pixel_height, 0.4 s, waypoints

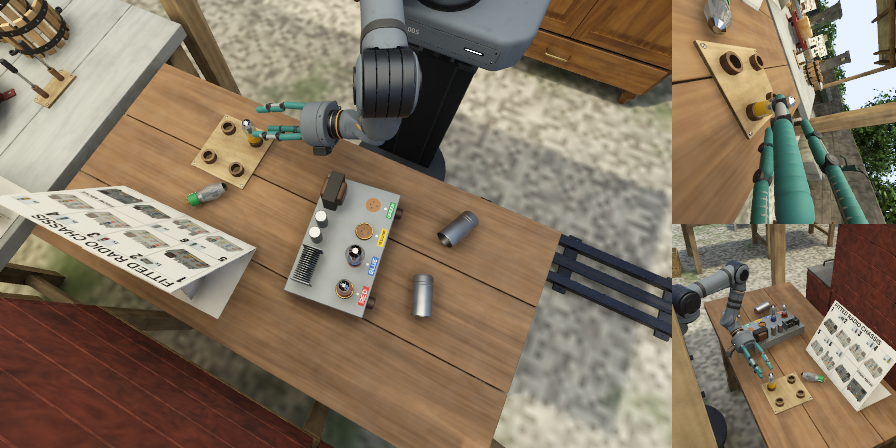R -214 726 494, -91 34 26, -39 -90 -21, 55. Base. Camera 820, -4 95 30, 100 4 0

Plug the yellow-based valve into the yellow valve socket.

R260120109453518465493
